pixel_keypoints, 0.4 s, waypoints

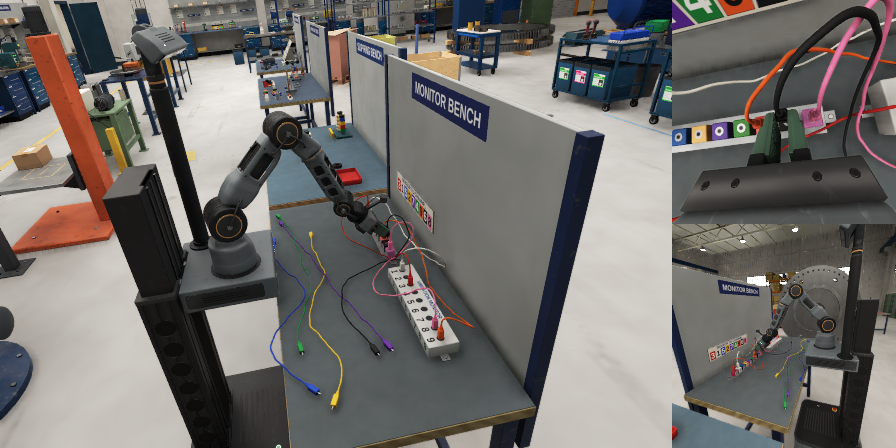R 168 24 1481, 76 50 42, 17 47 -87, 13. Base. Camera 853, -8 -87 -49

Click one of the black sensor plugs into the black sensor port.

R520488503544510499546515507 B500500500
